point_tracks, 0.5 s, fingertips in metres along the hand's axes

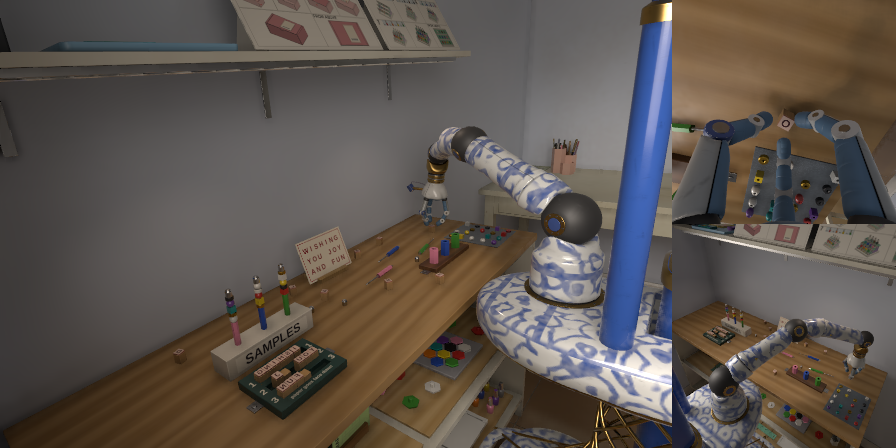R 354 -12 1505, -1 94 34, 84 -18 52, 31, tips 0 -24 147, 20 11 146, -21 12 147. Base. Camera 546, -9 -94 -32
0: (433.9, 188.4, 1.464)
1: (425.8, 221.1, 1.492)
2: (435.6, 218.7, 1.519)
3 thumb: (0.000, -0.024, 0.147)
4 index: (0.020, 0.011, 0.146)
5 middle: (-0.021, 0.012, 0.147)
base: (0.000, 0.000, 0.000)

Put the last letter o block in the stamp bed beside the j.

0: (433.6, 192.6, 1.469)
1: (425.4, 225.0, 1.497)
2: (435.3, 222.5, 1.523)
3 thumb: (0.000, -0.023, 0.146)
5 middle: (-0.020, 0.012, 0.147)
